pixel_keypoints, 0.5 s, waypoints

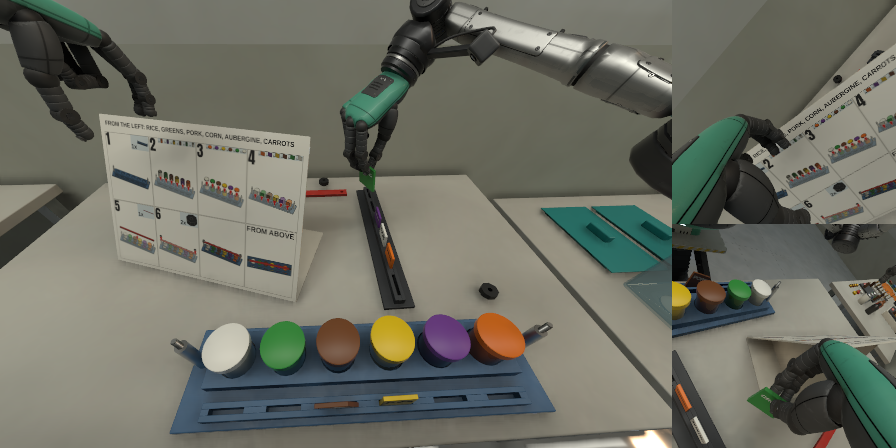R 56 -106 402, 0 71 70, -84 38 -39, 0, tips 15 39 124, 23 54 125, 7 53 126, -10 41 58, -22 40 52. L -287 -140 292, -1 72 69, -23 67 -70, 70, tips 14 -4 124, 23 -89 125, 6 -89 125, -10 -40 66, -21 -39 60. Base. Head -2 34. Camera 412, 1 -72 -69

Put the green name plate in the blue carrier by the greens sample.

R511306140511448233503459216t502517493i498492497m499491496r500501498l500501499 L195141498243358493310321504t500501500i500500500m500500500r500500499l500500500 B500500500 E501499
